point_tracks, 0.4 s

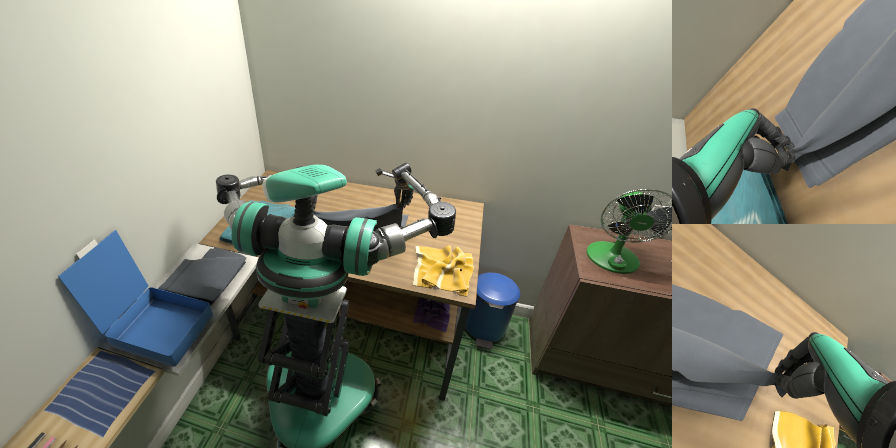R 288 -90 1821, -5 89 45, 37 -40 84, 0, tips 15 40 124, 20 52 126, 4 51 125, -12 47 122, -28 49 110. L -122 -73 1943, -8 92 38, -34 33 -88, 1, tips 16 -37 125, 22 -53 127, 5 -53 125, -13 -47 122, -28 -49 109. Base. Camera 1238, -3 -79 -61
0: (400.8, 178.9, 1.767)
1: (397.0, 204.2, 1.813)
2: (398.0, 202.6, 1.830)
3: (0.015, 0.040, 0.124)
4: (0.020, 0.052, 0.126)
5: (0.004, 0.051, 0.125)
6: (-0.012, 0.047, 0.122)
7: (-0.028, 0.049, 0.110)
10: (311.6, 184.8, 1.898)
11: (309.4, 208.8, 1.934)
12: (311.1, 207.6, 1.953)
13: (0.016, -0.037, 0.125)
14: (0.022, -0.053, 0.127)
15: (0.005, -0.053, 0.125)
16: (-0.013, -0.047, 0.122)
17: (-0.028, -0.049, 0.109)
base: (0.000, 0.000, 0.000)

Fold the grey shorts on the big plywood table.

0: (399.1, 175.3, 1.712)
1: (395.6, 201.2, 1.762)
2: (396.7, 199.5, 1.778)
3: (0.020, 0.075, 0.106)
4: (0.019, 0.031, 0.116)
5: (0.005, 0.042, 0.120)
7: (-0.028, 0.050, 0.110)
10: (308.9, 183.8, 1.866)
11: (307.4, 207.9, 1.909)
12: (309.1, 206.5, 1.926)
13: (0.020, -0.076, 0.105)
14: (0.018, -0.030, 0.116)
15: (0.005, -0.043, 0.120)
16: (-0.012, -0.046, 0.122)
